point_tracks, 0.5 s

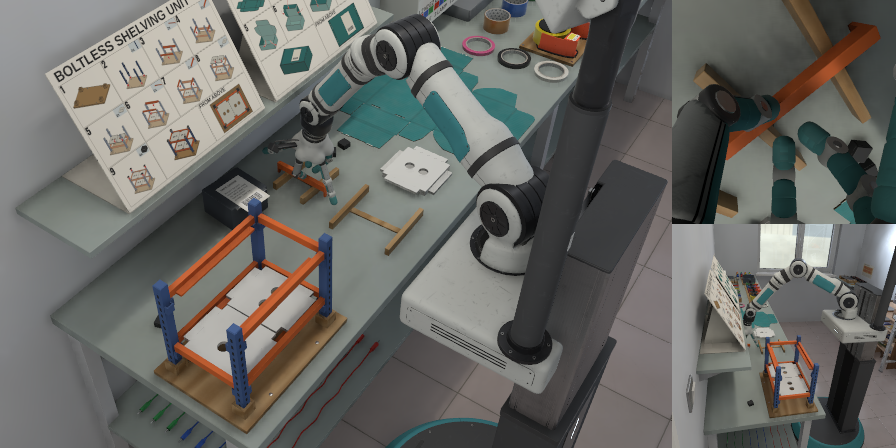R -71 -138 2081, -12 52 85, 62 -63 47, 21, tips 0 -19 146, 111 -36 131, 11 15 147, -11 15 147, -112 -37 130. Base. Camera 1417, 1 -72 -70
0: (311.9, 140.4, 1.979)
1: (302.0, 173.7, 2.071)
2: (312.3, 164.0, 2.090)
3: (0.000, -0.019, 0.146)
4: (0.111, -0.036, 0.131)
5: (0.011, 0.015, 0.147)
6: (-0.011, 0.015, 0.147)
7: (-0.112, -0.037, 0.130)
base: (0.000, 0.000, 0.000)

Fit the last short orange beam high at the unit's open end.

0: (311.6, 145.7, 1.990)
1: (301.8, 178.8, 2.082)
2: (312.0, 169.3, 2.101)
3: (0.000, -0.018, 0.146)
4: (0.113, -0.037, 0.129)
5: (0.011, 0.015, 0.146)
7: (-0.114, -0.037, 0.128)
